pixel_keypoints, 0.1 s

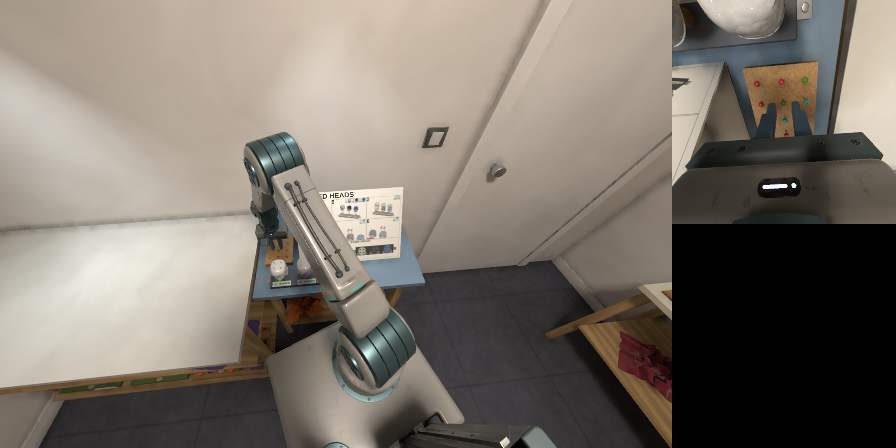R -241 91 916, 0 66 75, -99 8 -7, 22. Camera 816, 0 -66 -75

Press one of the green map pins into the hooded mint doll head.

R434504502446532502435533502
